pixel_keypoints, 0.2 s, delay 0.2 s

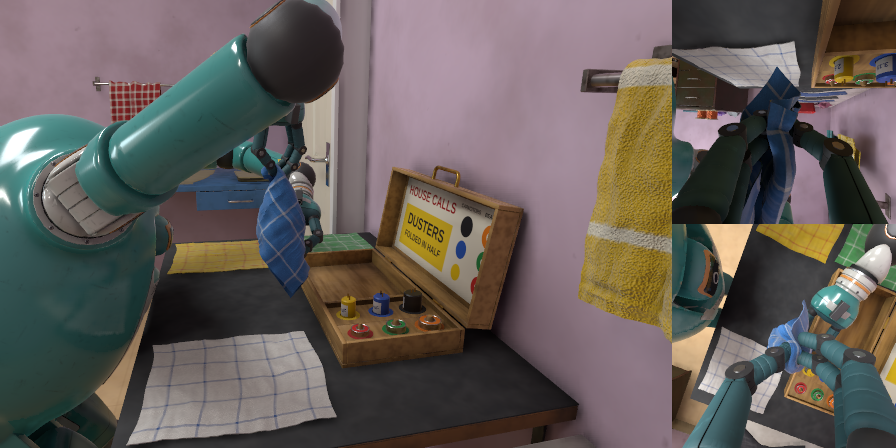R -115 -99 832, -20 85 49, 77 -17 62, 0, tips 0 4 144, 12 23 145, -12 19 145. L -72 49 880, 4 65 -76, 100 1 6, 0, tips 0 8 147, 12 -6 148, -12 -4 148. Base. Camera 413, 2 -97 -25

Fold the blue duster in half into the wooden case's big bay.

R447324513432423502440421505t500501500i500500500m500499500 L459468512465531519454531519t500490496i500506497m500509496 B500500500
